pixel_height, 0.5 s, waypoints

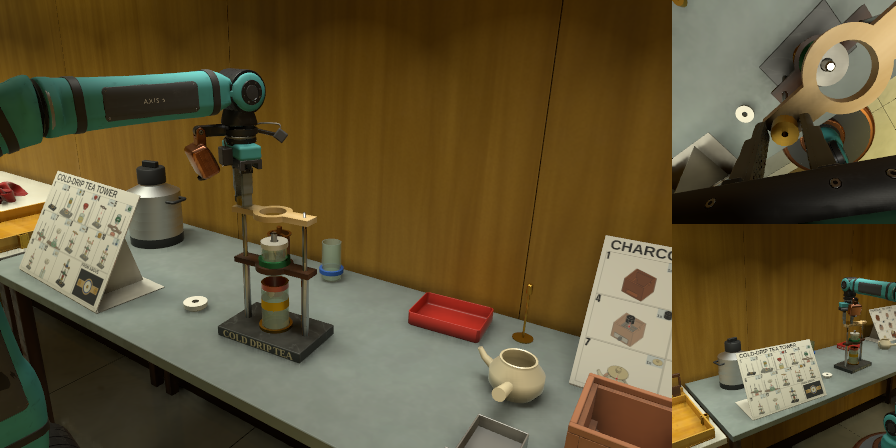R -194 302 1071, 0 100 1, 49 1 -87, 34. Base. Camera 610, 0 32 95, 100 -1 0

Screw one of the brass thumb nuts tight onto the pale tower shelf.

R243198307500529500466 B500500500
